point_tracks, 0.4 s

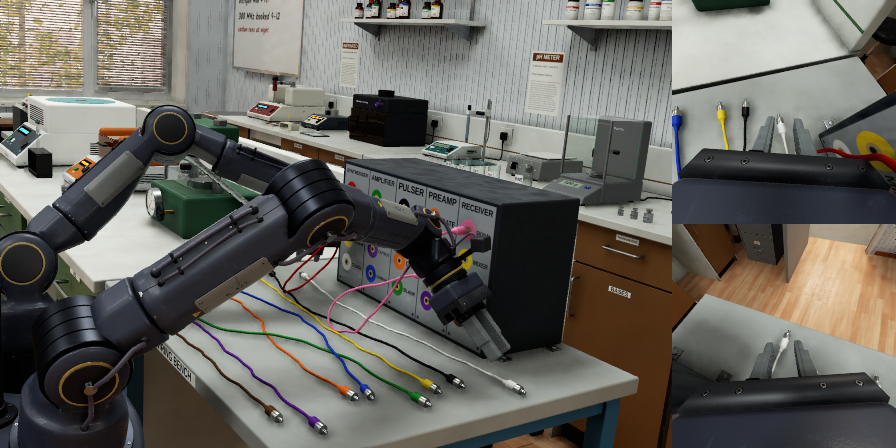R 249 194 1206, 55 81 -20, -53 15 -83, 29. L -60 67 1676, -16 53 83, 98 2 18, 27. Base. Camera 496, 7 -97 -22
0: (450.6, 284.0, 1.231)
1: (501.2, 343.4, 1.227)
2: (490.1, 352.4, 1.186)
10: (314.8, 225.0, 1.576)
11: (317.6, 254.3, 1.680)
12: (296.2, 254.0, 1.672)
base: (0.000, 0.000, 0.000)

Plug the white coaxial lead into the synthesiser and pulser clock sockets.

0: (466.9, 311.3, 1.224)
1: (517.8, 371.1, 1.221)
2: (507.0, 381.2, 1.180)
10: (312.7, 242.5, 1.593)
11: (315.5, 270.5, 1.698)
12: (294.3, 270.3, 1.689)
